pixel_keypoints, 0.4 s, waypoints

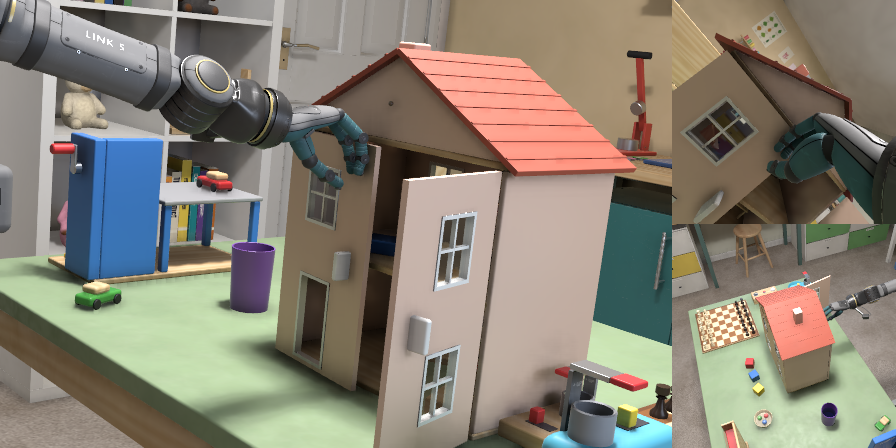R 9 -59 1159, 46 76 46, 69 -63 35, 13, tips 13 27 105, 18 53 105, 4 53 105. Camera 1085, 10 -98 -19

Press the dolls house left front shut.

R475300507514440506536409507t500500500i500500500m500500500
